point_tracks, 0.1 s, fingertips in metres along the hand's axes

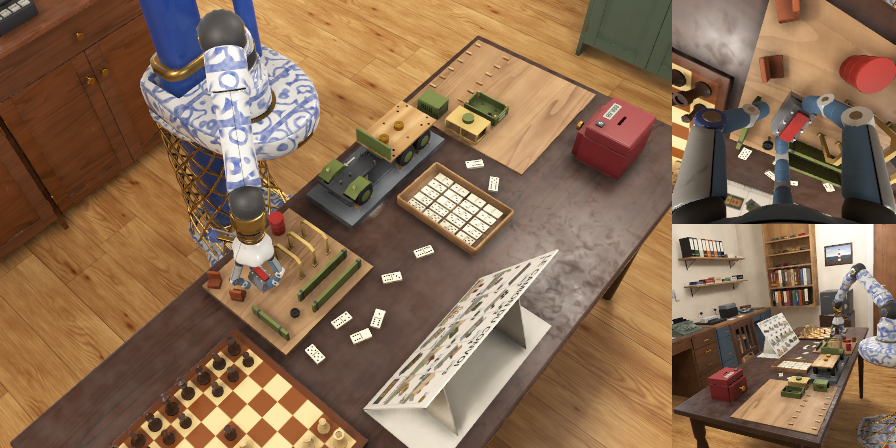R -179 121 1556, -1 66 76, 73 -51 45, 47, tips 0 -27 144, 31 14 146, -31 14 145. Base. Camera 1398, -6 -59 -80
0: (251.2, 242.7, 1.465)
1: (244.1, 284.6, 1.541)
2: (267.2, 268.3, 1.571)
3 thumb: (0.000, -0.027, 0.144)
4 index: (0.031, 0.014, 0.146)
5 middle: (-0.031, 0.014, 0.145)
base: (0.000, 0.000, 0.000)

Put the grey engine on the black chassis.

0: (256.5, 221.8, 1.444)
1: (250.5, 262.3, 1.525)
2: (270.2, 251.3, 1.546)
4 index: (0.020, 0.012, 0.143)
5 middle: (-0.021, 0.012, 0.142)
